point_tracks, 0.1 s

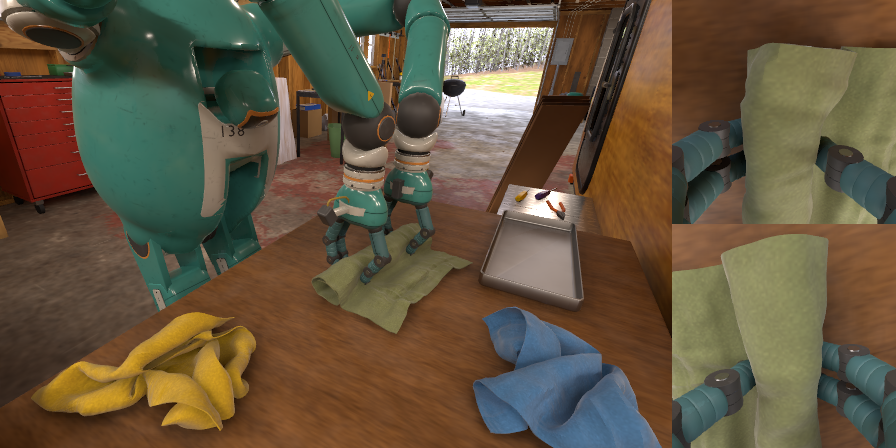R 31 75 594, -6 90 42, -74 -33 59, 29, tips 0 -24 145, 12 22 146, -12 22 146. L 123 36 686, -5 91 42, 74 31 -59, 29, tips 0 23 145, 12 -22 146, -12 -23 146. Base. Camera 1138, 3 -91 -41
0: (360.1, 200.6, 0.544)
1: (365.2, 274.3, 0.580)
2: (342.3, 262.4, 0.609)
3: (0.000, -0.024, 0.145)
4: (0.012, 0.022, 0.146)
5: (-0.012, 0.022, 0.146)
10: (407.7, 181.6, 0.635)
11: (410.5, 246.3, 0.671)
12: (388.8, 237.5, 0.700)
13: (0.000, 0.023, 0.145)
14: (0.012, -0.022, 0.146)
15: (-0.012, -0.023, 0.146)
base: (0.000, 0.000, 0.000)

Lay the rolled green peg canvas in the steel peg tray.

0: (360.6, 199.8, 0.544)
1: (361.5, 271.6, 0.585)
2: (345.6, 263.2, 0.605)
3: (0.000, -0.021, 0.145)
4: (0.012, 0.020, 0.146)
5: (-0.012, 0.020, 0.146)
10: (408.0, 181.4, 0.635)
11: (406.9, 244.8, 0.675)
12: (391.8, 238.5, 0.695)
13: (0.000, 0.021, 0.145)
14: (0.012, -0.020, 0.146)
15: (-0.012, -0.020, 0.146)
